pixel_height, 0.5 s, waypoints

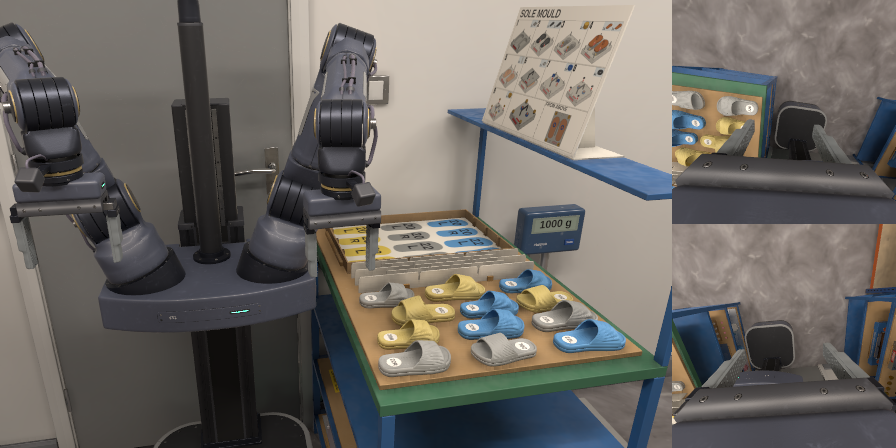R -390 336 735, 0 100 0, -98 0 -18, 110. L 8 371 776, 0 100 0, -97 0 -24, 83. Base. Camera 642, 0 36 93, 100 0 0

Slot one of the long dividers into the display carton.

R074255306500500500500 L384253213500444500427 B500500500
